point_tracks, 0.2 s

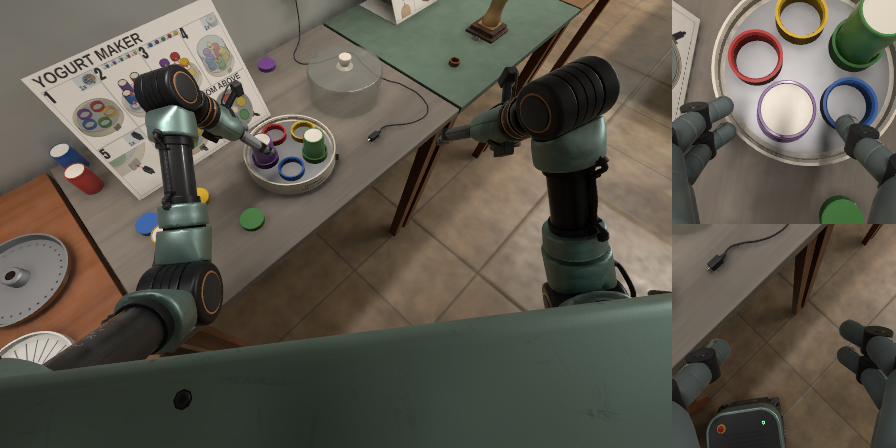R 255 -160 571, -1 -8 100, 100 -1 1, 86, tips 0 -52 146, 12 51 147, -12 51 147. L -189 -194 694, 32 6 95, 77 56 -29, 80, tips 0 50 146, 12 -47 147, -12 -47 147. Base. Camera 638, 0 -46 -89
0: (504.6, 123.7, 0.451)
1: (440.9, 139.4, 0.570)
2: (496.3, 138.9, 0.571)
3: (0.000, -0.052, 0.146)
4: (0.012, 0.051, 0.147)
5: (-0.012, 0.051, 0.147)
10: (217.5, 119.6, 0.580)
11: (268.5, 150.1, 0.679)
12: (238.7, 129.3, 0.709)
13: (0.000, 0.050, 0.146)
14: (0.012, -0.047, 0.147)
15: (-0.012, -0.047, 0.147)
base: (0.000, 0.000, 0.000)

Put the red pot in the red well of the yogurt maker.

0: (504.5, 123.8, 0.451)
1: (440.7, 139.5, 0.570)
2: (496.4, 139.0, 0.571)
3: (0.000, -0.053, 0.145)
10: (194.1, 120.3, 0.548)
11: (252.1, 151.4, 0.648)
12: (218.2, 129.3, 0.677)
13: (0.000, 0.052, 0.146)
14: (0.012, -0.051, 0.147)
15: (-0.012, -0.051, 0.147)
